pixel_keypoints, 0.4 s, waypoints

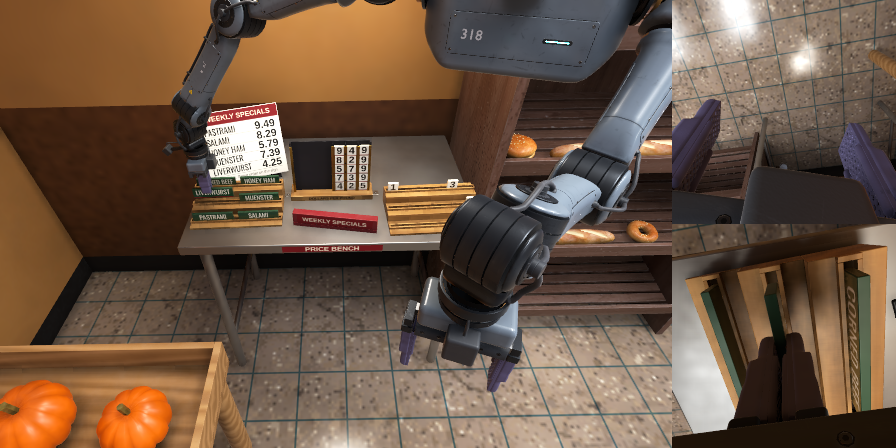R -400 -111 1264, 1 73 68, -4 -68 73, 7. L 139 171 500, 2 74 67, -94 -22 26, 94. Base. Camera 857, -2 -74 -68

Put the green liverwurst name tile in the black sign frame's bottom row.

R370357459379413464380408459 L631617500 B500500500
